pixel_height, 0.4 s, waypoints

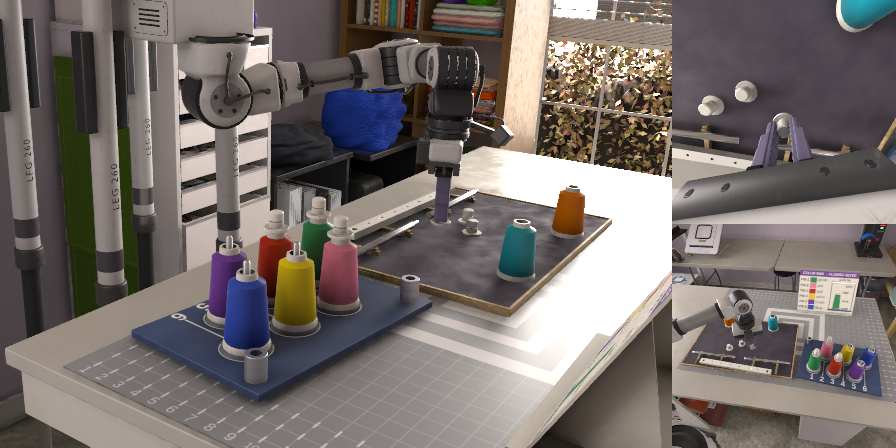R 182 378 1194, 0 100 0, -18 0 -98, 17. Base. Camera 436, 1 32 95, 100 -4 0

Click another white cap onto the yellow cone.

R399185133500500500483 B500500500
